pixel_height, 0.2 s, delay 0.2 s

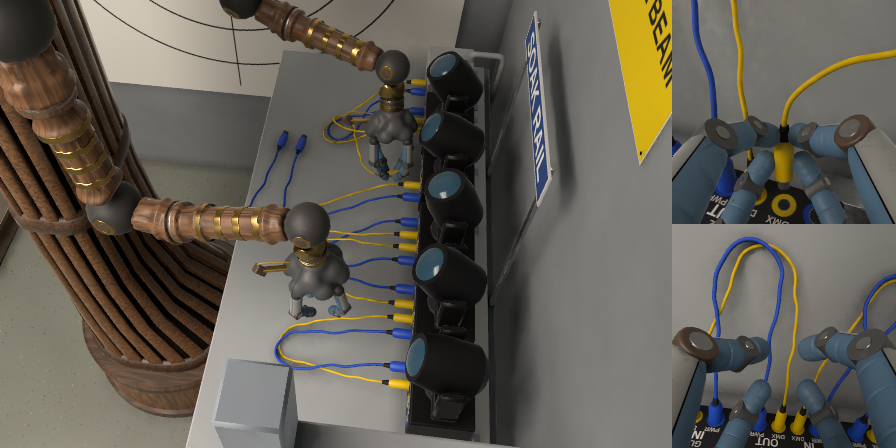R -11 1232 654, 9 100 0, 66 -6 75, 43, tips 0 -31 179, 32 0 179, 1 31 179, -31 0 179. L 163 1320 1078, 4 93 -35, -63 30 72, 21, tips 0 18 178, 17 -1 179, 1 -22 178, -23 1 178. Base. Camera 1391, 1 82 57, 100 -2 0

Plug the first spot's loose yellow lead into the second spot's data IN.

R321299159500500500501t500501499i500501500m500500500r500500500 L396171069499500494485t500496498i491505495m494508496r508495496 B500500500
